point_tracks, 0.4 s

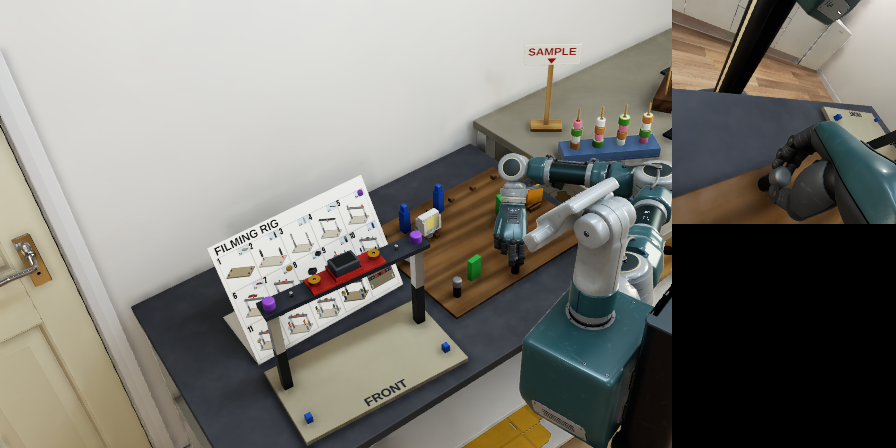R 445 83 1811, 10 79 61, -23 62 -76, 14, tips 15 31 124, 25 60 125, 5 60 125, -10 40 59, -21 40 54. Base. Camera 2085, -11 -76 -64
0: (517.5, 218.4, 1.737)
1: (515.5, 252.3, 1.824)
2: (514.9, 261.3, 1.798)
3: (0.015, 0.031, 0.124)
4: (0.025, 0.060, 0.125)
5: (0.005, 0.060, 0.125)
6: (-0.010, 0.040, 0.059)
7: (-0.021, 0.040, 0.054)
base: (0.000, 0.000, 0.000)

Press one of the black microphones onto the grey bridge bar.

0: (517.9, 210.8, 1.721)
1: (515.3, 247.3, 1.802)
2: (514.9, 252.5, 1.787)
3: (0.018, 0.057, 0.114)
4: (0.022, 0.046, 0.120)
5: (0.005, 0.047, 0.119)
6: (-0.010, 0.041, 0.057)
7: (-0.022, 0.042, 0.050)
